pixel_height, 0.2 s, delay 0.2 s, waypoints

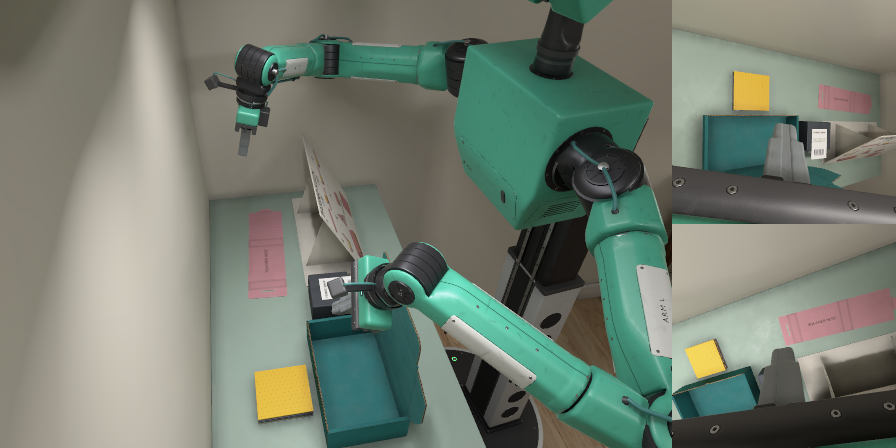R -205 660 1039, -22 97 -6, -4 6 100, 0. L 21 686 584, -48 79 37, -1 -43 90, 0. Base. Camera 1114, 1 65 76, 100 -2 0

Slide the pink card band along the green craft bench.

R246166395504519497500 L341317397493496491500 B500500500
